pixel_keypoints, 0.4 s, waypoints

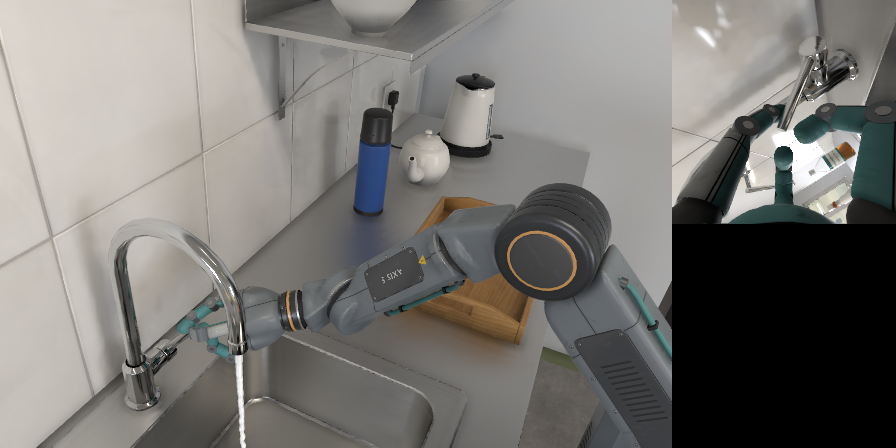R -223 159 821, -98 19 11, 11 87 -49, 11, tips 0 -2 147, 16 10 108, -17 9 108. Camera 712, 6 -84 -53

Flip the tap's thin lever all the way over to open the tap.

R442627477364632479364666476t500510495i500500500m500501500
